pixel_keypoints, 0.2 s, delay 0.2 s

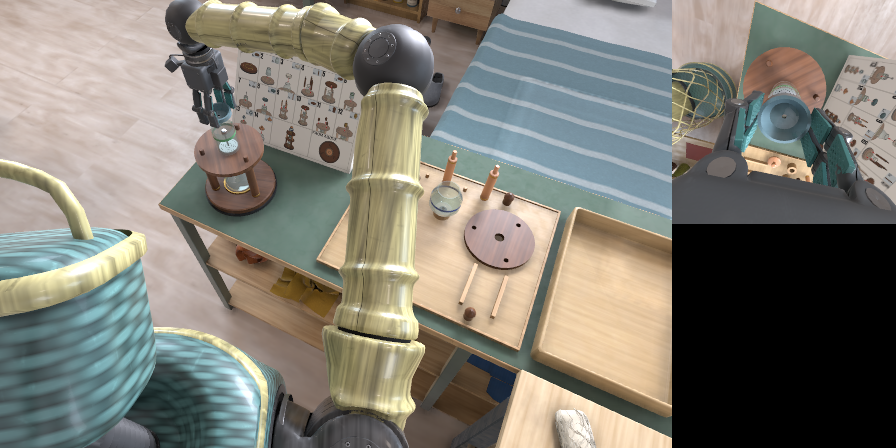R -286 -275 1089, 3 55 83, 42 -76 49, 61. Camera 1065, -2 -55 -84

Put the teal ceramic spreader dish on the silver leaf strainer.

R370279517375353518391325513
